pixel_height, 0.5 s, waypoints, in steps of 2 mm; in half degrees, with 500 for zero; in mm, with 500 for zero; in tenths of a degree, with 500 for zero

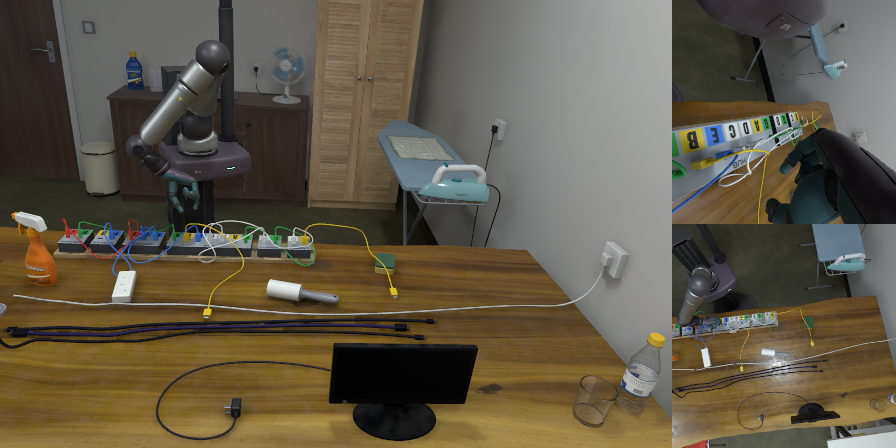R -426 700 1501, 24 92 -32, 80 0 60, 19, tips 15 23 124, 15 70 125, 6 43 73, -10 40 65, -21 39 59. Base. Camera 1647, 3 43 90, 100 -7 0

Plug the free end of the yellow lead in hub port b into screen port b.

R190211475522574507501t500499501i500501501m499500501r500500501l500500501
